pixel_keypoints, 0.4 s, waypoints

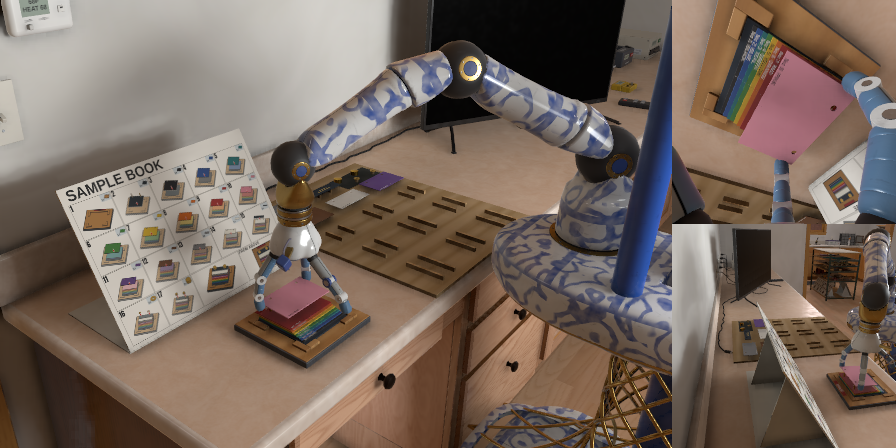R -70 126 1231, 0 89 45, -78 -29 56, 142, tips 0 -112 126, 61 31 149, -62 32 149. Base. Camera 1492, 1 -89 -45

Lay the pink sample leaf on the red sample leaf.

R459519502494628503430584501t500500500i485496502m514499502 B500500500
